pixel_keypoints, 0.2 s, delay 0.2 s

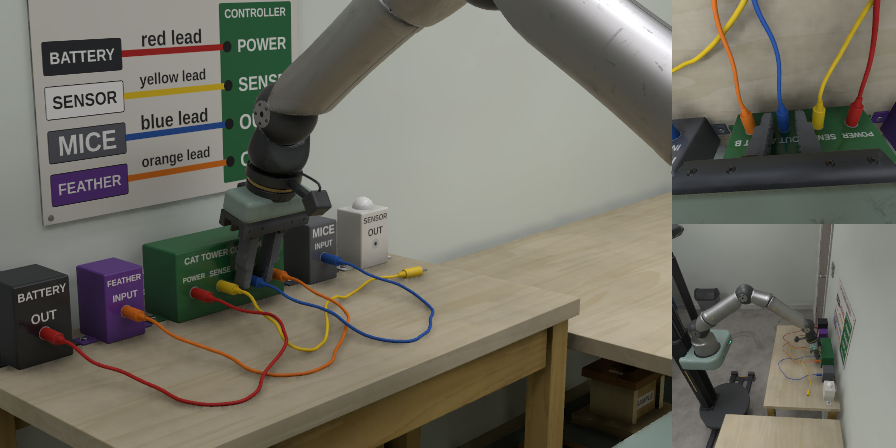R -105 65 1358, -20 89 42, -69 17 -70, 26. Base. Camera 419, 0 -97 -23

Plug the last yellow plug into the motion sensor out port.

R436440497432561497405572497 B500500500
